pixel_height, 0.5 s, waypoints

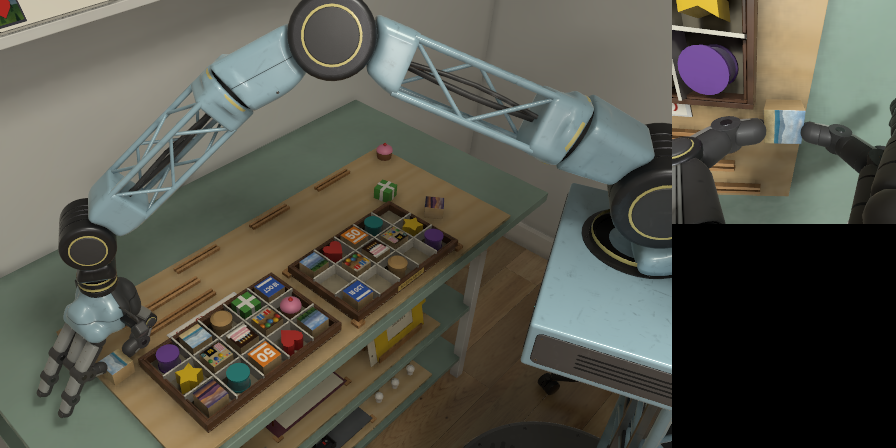R -361 947 783, -2 100 -4, -65 -4 -76, 34, tips 0 -30 157, 30 114 165, 0 27 160, -30 114 165. Base. Camera 987, 1 63 78, 100 -2 0

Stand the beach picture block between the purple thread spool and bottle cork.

R114359045500500500485t500503499i500489507m500496499r500494504 B500500500
